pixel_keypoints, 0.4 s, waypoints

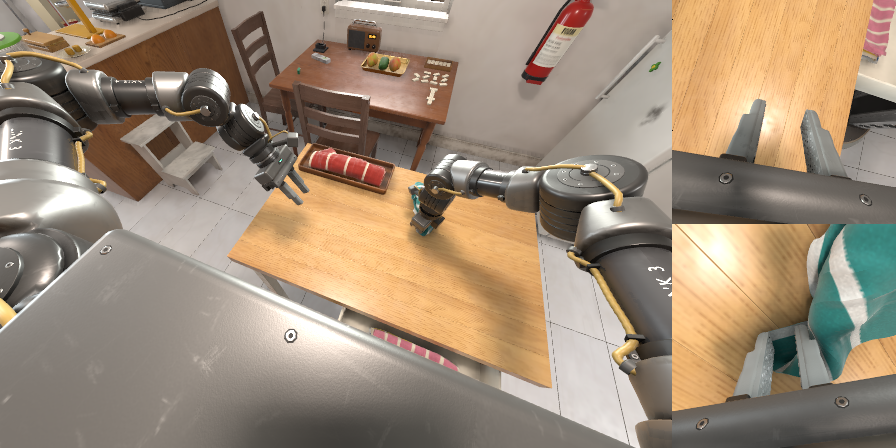R 302 10 781, 16 41 90, 73 -66 17, 22. L -94 -79 606, 53 62 58, -30 78 -55, 34. Base. Camera 1521, 0 -54 -84

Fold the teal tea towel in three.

R596475512581509505592494512 L433403502460466501468445501 B500500500
